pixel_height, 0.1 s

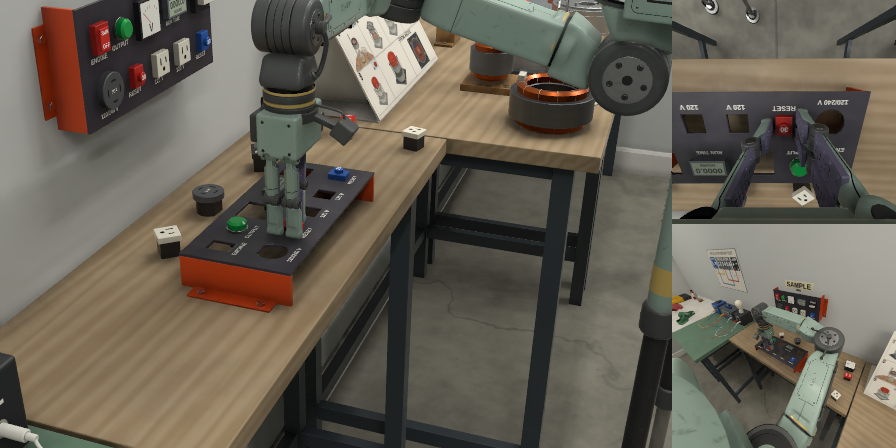R -56 511 1045, -1 100 0, -35 0 -94, 29. Camera 578, 0 45 89, 100 0 0

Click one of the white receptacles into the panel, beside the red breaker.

R287203084500496500500
